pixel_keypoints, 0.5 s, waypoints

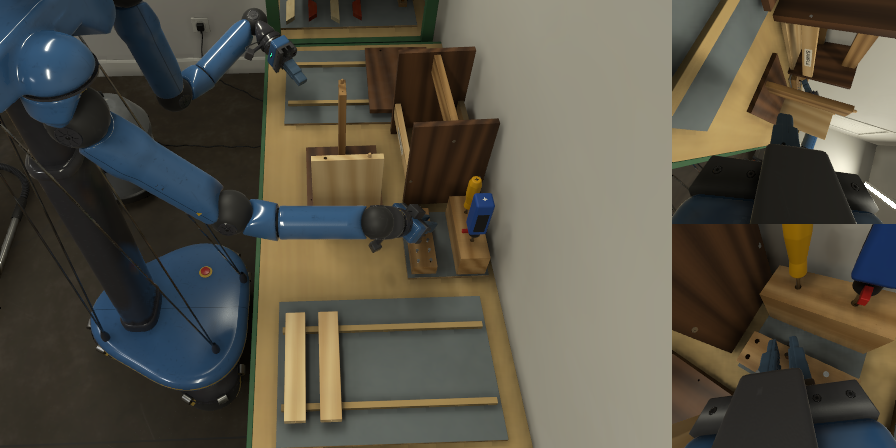R 226 -1 1498, 61 1 79, 60 64 -47, 17. L -100 -408 1710, 61 78 -15, 22 -34 -91, 0. Base. Camera 1278, 0 -59 -80

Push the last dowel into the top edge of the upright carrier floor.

R564502507585496507595510507 L439237500 B500500500
